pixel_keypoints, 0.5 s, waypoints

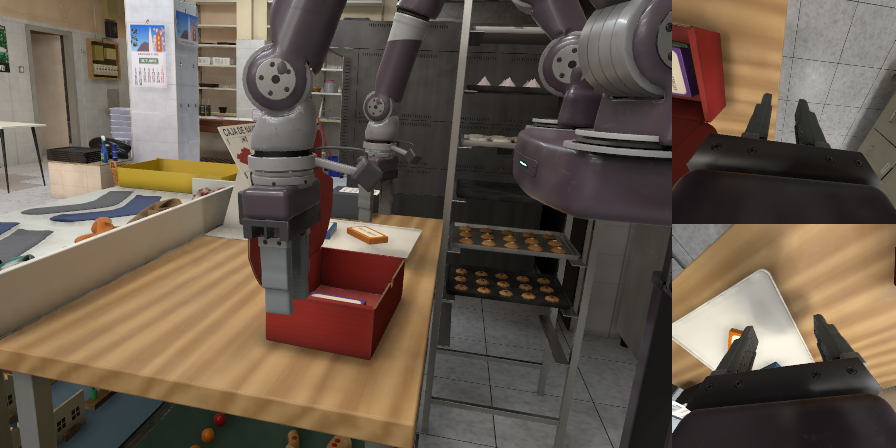R 86 -25 1093, -5 97 24, -54 18 -82, 78. L -52 76 546, 1 97 23, -30 22 -93, 34. Base. Camera 347, 4 -97 -25

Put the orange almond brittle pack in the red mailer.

R536402635550472615516476652 L447439501 B500500500
